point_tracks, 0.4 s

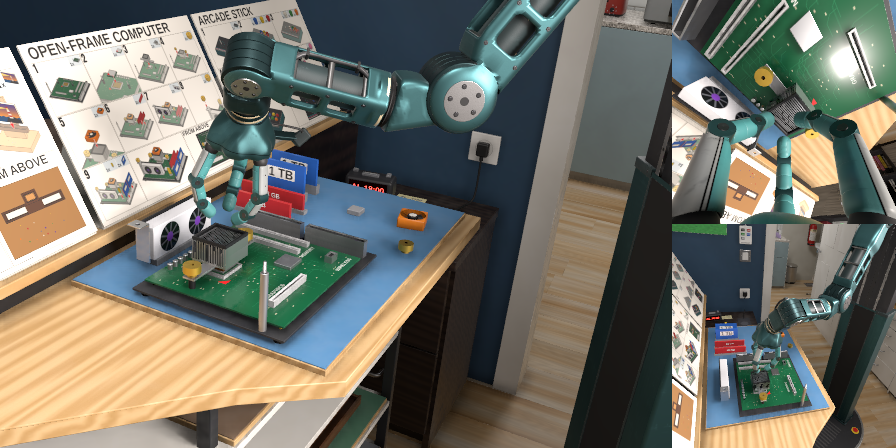R -159 -23 1076, -26 87 42, -8 41 -91, 28, tips 0 -22 153, 19 11 152, -20 11 152. Base. Camera 563, 7 -91 -41
0: (242.0, 130.7, 1.026)
1: (228.5, 200.8, 1.098)
2: (221.5, 213.9, 1.054)
3: (0.000, -0.022, 0.153)
4: (0.019, 0.011, 0.152)
5: (-0.020, 0.011, 0.152)
base: (0.000, 0.000, 0.000)

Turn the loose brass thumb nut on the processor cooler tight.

0: (229.6, 136.6, 0.999)
1: (210.5, 207.2, 1.069)
2: (213.2, 222.9, 1.027)
4: (0.020, 0.011, 0.153)
5: (-0.020, 0.012, 0.152)
